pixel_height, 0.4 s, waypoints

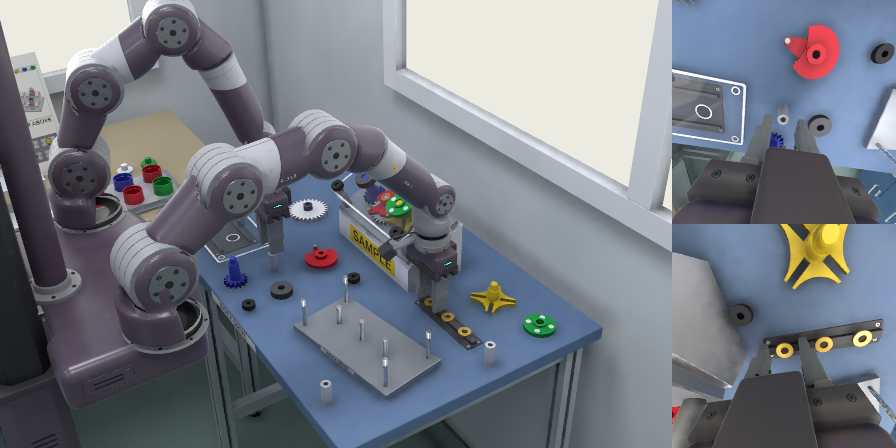R 135 976 1261, 1 100 0, 51 0 -86, 41. L -170 927 1397, 1 100 0, 51 0 -86, 34. Base. Camera 998, -2 54 84, 100 4 0

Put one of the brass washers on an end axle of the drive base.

R430297022500500500478 L271241072500500500500 B500500500
